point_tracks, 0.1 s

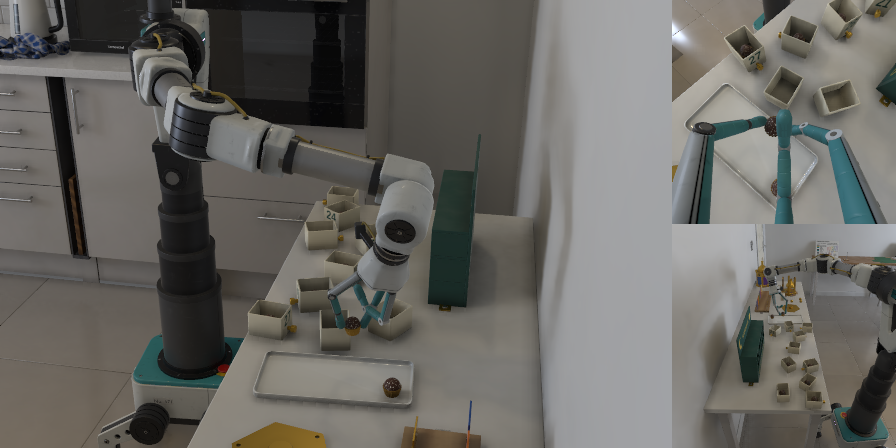R 47 179 1493, -19 66 73, 98 13 15, 42, tips 0 -36 199, 4 1 197, 37 -21 137. Base. Camera 879, 0 -91 -42
0: (377.6, 283.2, 1.406)
1: (344.5, 322.9, 1.489)
2: (379.0, 326.7, 1.498)
3: (0.000, -0.036, 0.199)
4: (0.004, 0.001, 0.197)
5: (0.037, -0.021, 0.137)
base: (0.000, 0.000, 0.000)

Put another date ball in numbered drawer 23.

0: (399.0, 258.6, 1.457)
1: (360.5, 305.7, 1.518)
2: (388.1, 301.4, 1.549)
3: (0.000, -0.030, 0.198)
4: (0.001, -0.007, 0.195)
